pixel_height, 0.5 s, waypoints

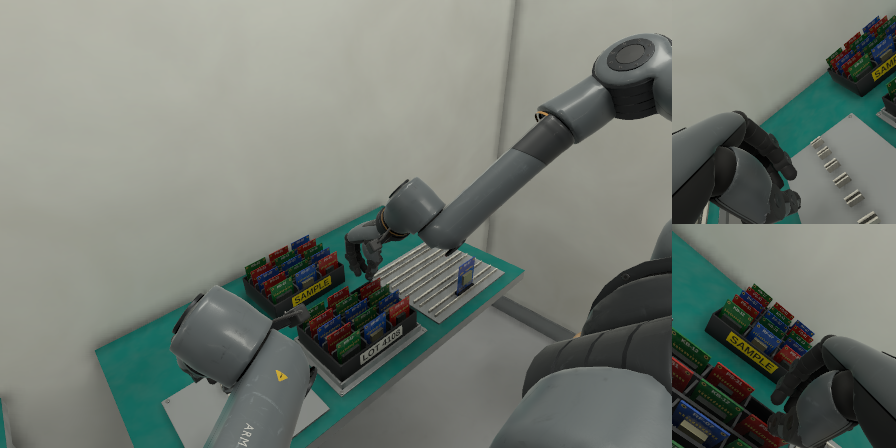R 13 523 676, -2 100 4, -65 -4 76, 7, tips 16 35 124, 25 59 125, 6 59 124, -13 40 65. L -197 466 388, -5 100 6, 63 8 -77, 10, tips 16 -34 123, 25 -60 124, 6 -60 124, -13 -40 67. Camera 643, -5 52 86, 100 9 0

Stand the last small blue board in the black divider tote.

R455250118501502502499t500500500i500500500m500499500r500500502 L223376177500500500499t500500500i500500500m500500500r500500500
